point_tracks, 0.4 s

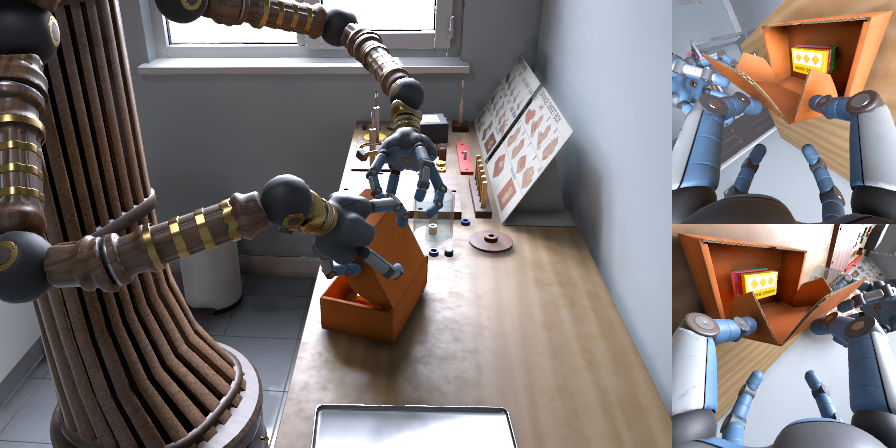R 78 40 1217, 55 27 79, 67 -71 -22, 107, tips 0 -64 178, 62 1 179, 0 63 179, -63 0 179. L 152 -41 1369, -4 91 -42, -36 38 85, 95, tips 0 60 179, 54 -1 178, 0 -54 178, -55 0 179. Base. Camera 799, -3 -89 -45
0: (342.0, 227.5, 1.121)
1: (353.4, 267.1, 1.231)
2: (399.2, 220.3, 1.202)
3: (0.000, -0.064, 0.178)
4: (0.062, 0.001, 0.179)
5: (0.000, 0.063, 0.179)
6: (-0.063, 0.000, 0.179)
10: (406.0, 155.1, 1.420)
11: (394.2, 214.1, 1.418)
12: (419.0, 192.3, 1.320)
13: (0.000, 0.060, 0.179)
14: (0.054, -0.001, 0.178)
15: (0.000, -0.054, 0.178)
16: (-0.055, 0.000, 0.179)
base: (0.000, 0.000, 0.000)

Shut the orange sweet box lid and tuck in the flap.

0: (329.0, 232.7, 1.138)
1: (346.0, 273.2, 1.244)
2: (385.4, 220.3, 1.220)
3: (0.000, -0.065, 0.178)
4: (0.063, 0.000, 0.179)
10: (393.7, 160.4, 1.434)
11: (386.5, 219.4, 1.430)
12: (404.2, 195.3, 1.330)
13: (0.000, 0.059, 0.179)
14: (0.055, 0.000, 0.178)
15: (0.000, -0.055, 0.178)
